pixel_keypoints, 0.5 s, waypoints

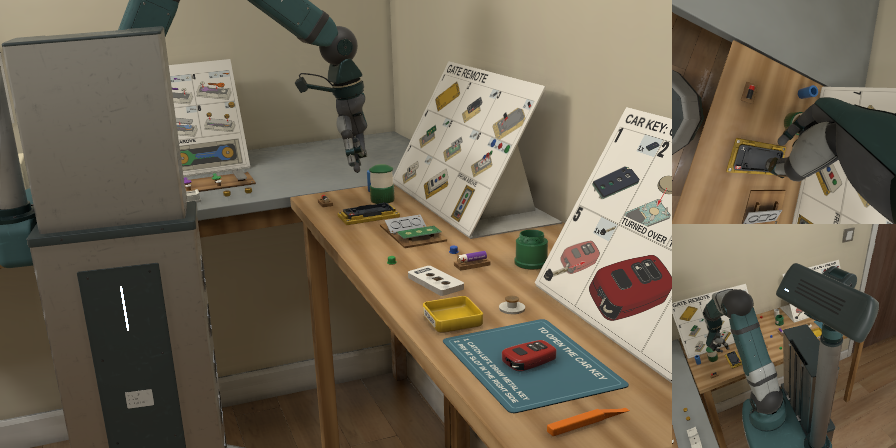R 38 -125 1624, 9 97 -24, 26 21 94, 13, tips 15 27 124, 15 67 126, 6 44 74. Base. Camera 514, -7 -94 -32

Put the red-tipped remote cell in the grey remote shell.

R496328519511400518507408513t500501500i500500500m500500501 B500500500
